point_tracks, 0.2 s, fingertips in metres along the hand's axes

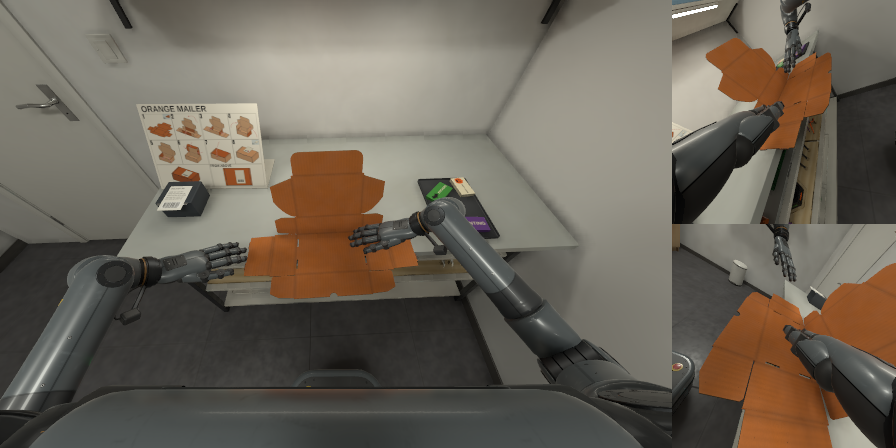R 144 87 684, -10 66 74, -97 -24 7, 28, tips 58 103 74, 33 143 96, 6 153 102, -22 142 99. L -327 150 597, 11 54 84, -77 58 -27, 28, tips 57 -103 74, 33 -143 96, 6 -153 101, -22 -144 97. Base. Head 0 52. Camera 1444, 0 -62 -79
0: (393.9, 225.9, 0.595)
1: (389.8, 253.4, 0.682)
2: (374.4, 249.5, 0.686)
3 thumb: (0.058, 0.103, 0.074)
4 index: (0.033, 0.143, 0.096)
5 middle: (0.006, 0.153, 0.102)
6 ring: (-0.022, 0.142, 0.099)
10: (181.8, 261.4, 0.496)
11: (204.0, 285.2, 0.590)
12: (220.6, 273.5, 0.603)
13 thumb: (0.057, -0.103, 0.074)
14 index: (0.033, -0.143, 0.096)
15 middle: (0.006, -0.153, 0.101)
16 ring: (-0.022, -0.144, 0.097)
base: (0.000, 0.000, 0.000)
head: (-0.001, 0.908)

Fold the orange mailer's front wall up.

0: (392.5, 221.9, 0.587)
1: (391.2, 249.9, 0.674)
2: (375.3, 246.9, 0.679)
3 thumb: (0.058, 0.104, 0.074)
4 index: (0.033, 0.142, 0.097)
5 middle: (0.006, 0.152, 0.102)
6 ring: (-0.022, 0.145, 0.097)
10: (181.9, 287.6, 0.497)
11: (207.8, 305.1, 0.594)
12: (223.7, 293.3, 0.603)
13 thumb: (0.058, -0.103, 0.074)
15 middle: (0.006, -0.152, 0.102)
head: (-0.002, 0.907)
